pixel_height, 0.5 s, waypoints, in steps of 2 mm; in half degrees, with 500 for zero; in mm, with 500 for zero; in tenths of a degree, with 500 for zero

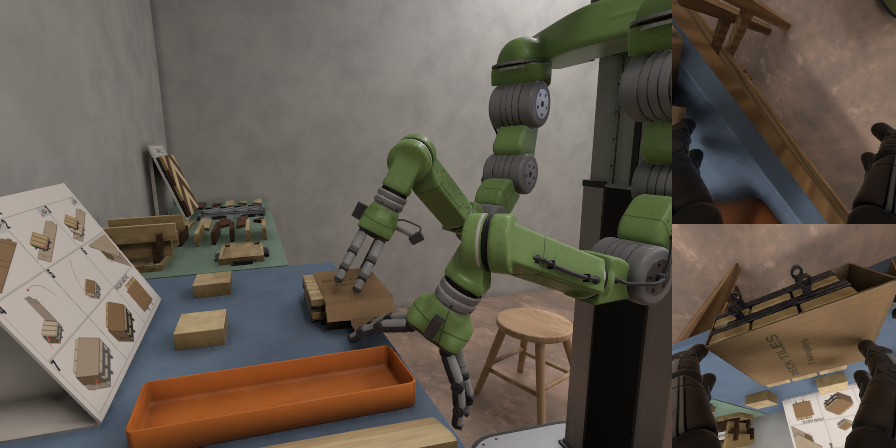R 21 259 790, -48 88 -2, -13 -9 -99, 126, tips 18 -88 138, 18 86 139, -18 88 138, -18 -88 138. L 91 364 591, -45 88 16, 74 47 -48, 126, tips 18 96 131, 18 -97 132, -18 -97 132, -18 95 133. Base. Camera 1125, -1 19 98, 100 4 0

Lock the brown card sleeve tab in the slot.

R351273433t500500500i500501499r500499500 L405380380500500500499t500500499i500498498m500500500r500501499 B500500500
